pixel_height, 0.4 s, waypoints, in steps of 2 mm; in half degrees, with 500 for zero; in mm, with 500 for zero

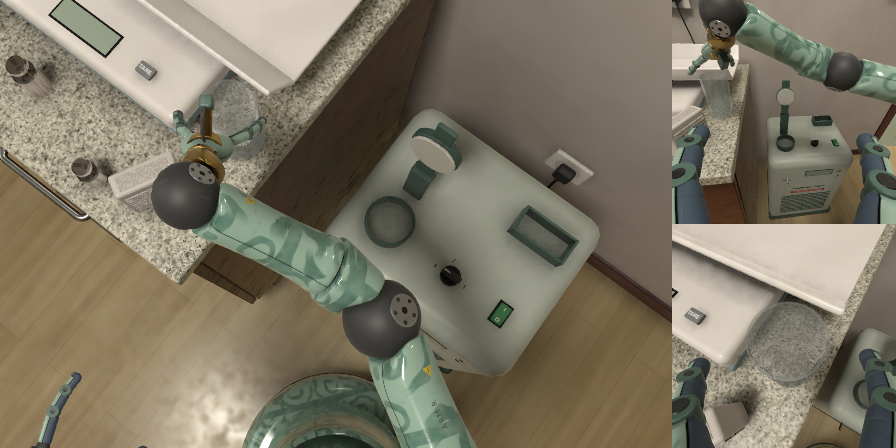R -134 759 267, 5 71 70, 100 1 -8, 83, tips 0 -50 96, 0 50 97. L -224 682 -68, 69 23 69, 70 1 -71, 83, tips 0 50 96, 0 -49 97. Camera 1867, 1 98 18, 100 -1 0

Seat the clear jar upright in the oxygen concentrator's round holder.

R227114537500500500475t500516504i500477505 L104416593500500500500
